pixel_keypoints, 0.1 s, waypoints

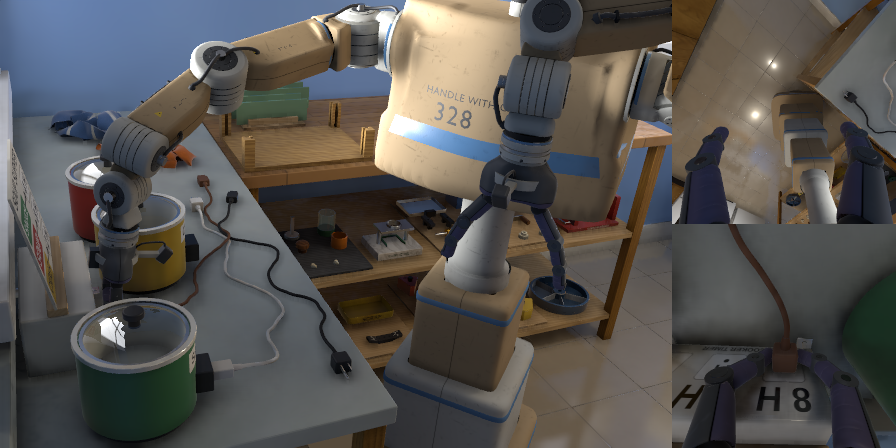R -369 159 1160, -21 90 38, 38 44 -82, 21, tips 0 -18 145, 0 19 146. L 218 51 927, -6 89 45, -89 -25 38, 126, tips 0 75 146, 0 -74 147. Base. Camera 738, 6 -89 -45

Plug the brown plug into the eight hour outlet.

R277548497268638492270651502t500528485i500458475 L680431500 B500500500
